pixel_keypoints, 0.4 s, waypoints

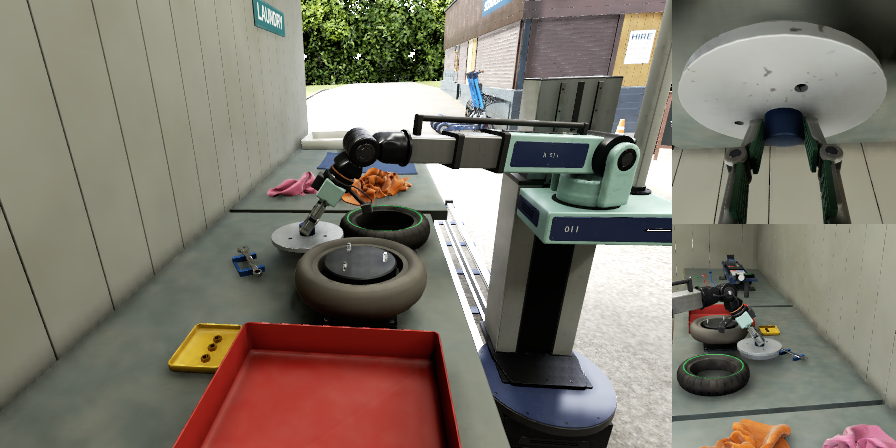R -67 3 933, -53 76 37, -13 36 -92, 37. Base. Camera 429, -3 -93 -36

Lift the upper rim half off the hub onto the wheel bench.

R499466514474520496472525533 B500500500
